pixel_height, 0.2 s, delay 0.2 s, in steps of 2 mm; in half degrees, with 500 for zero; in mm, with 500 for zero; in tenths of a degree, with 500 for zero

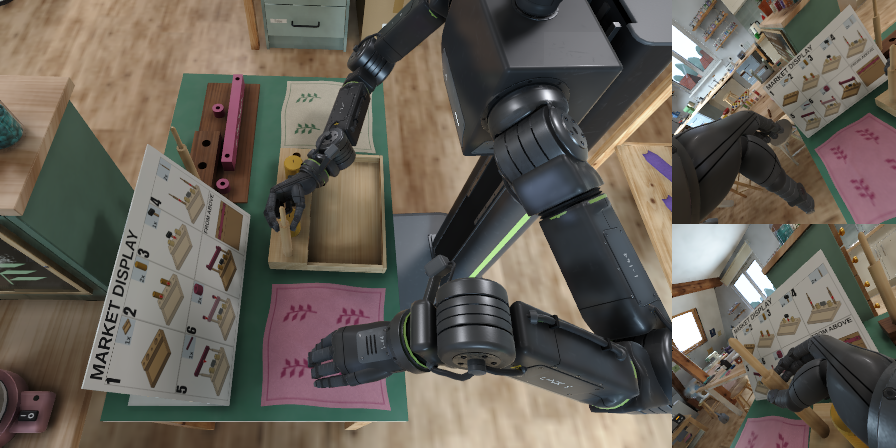R -74 723 383, -3 17 -99, -100 1 3, 18, tips 12 21 105, 20 52 106, 5 52 106, -8 36 47, -18 35 43. L 47 559 108, 0 100 0, 100 0 6, 81, tips 13 10 103, 18 -89 104, 3 -90 105, -11 -90 102, -24 -88 86. Base. Camera 1644, 4 88 47, 100 -4 0

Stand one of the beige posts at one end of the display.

R280196465500499500518t500490500i499513500m500513500r500500503l501498502 L353352542500500500500 B500500500
